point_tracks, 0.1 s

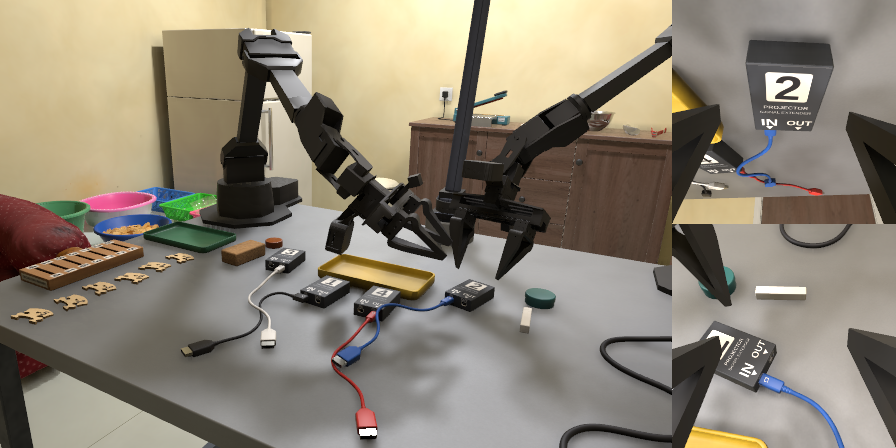R 147 33 735, 75 65 -9, -32 24 -92, 66. L 217 64 795, -38 91 -14, 71 19 -68, 66. Camera 1122, 1 -96 -29
0: (374.3, 191.2, 0.746)
1: (442.7, 237.8, 0.775)
2: (434.4, 255.2, 0.696)
10: (503.5, 193.7, 0.812)
11: (503.3, 272.0, 0.766)
12: (452.8, 258.1, 0.824)

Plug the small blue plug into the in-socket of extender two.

0: (374.4, 191.4, 0.746)
1: (442.8, 238.0, 0.775)
2: (434.5, 255.4, 0.696)
10: (506.1, 168.7, 0.800)
11: (505.5, 246.7, 0.755)
12: (454.4, 234.1, 0.813)
